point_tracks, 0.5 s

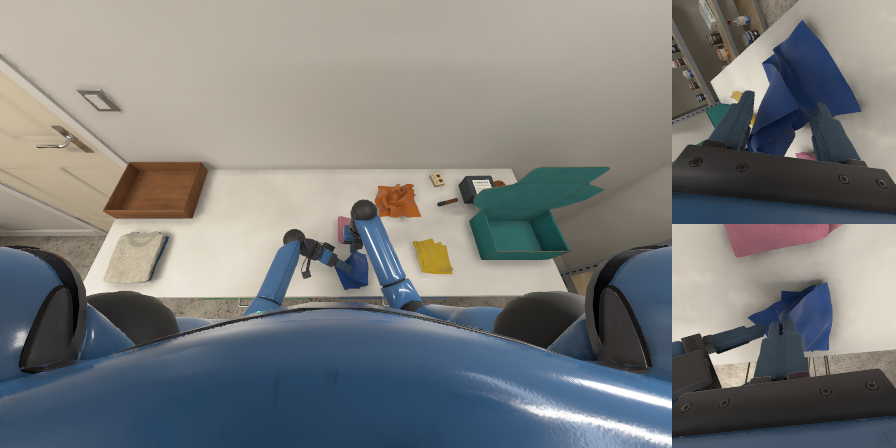R 66 93 845, -8 58 81, 100 4 7, 2. L 30 160 854, 76 47 45, -46 -10 88, 62. Base. Head 0 63. Camera 902, 0 -46 -89
0: (357.4, 230.3, 0.747)
1: (349.5, 247.7, 0.844)
2: (355.4, 247.8, 0.846)
10: (317.8, 251.9, 0.800)
11: (337.7, 262.3, 0.890)
12: (348.2, 268.0, 0.818)
base: (0.000, 0.000, 0.000)
head: (0.000, 1.098)

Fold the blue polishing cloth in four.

0: (357.5, 230.3, 0.747)
1: (349.8, 247.7, 0.844)
2: (355.1, 247.8, 0.845)
10: (319.4, 253.5, 0.803)
11: (339.1, 263.7, 0.893)
12: (349.7, 269.5, 0.821)
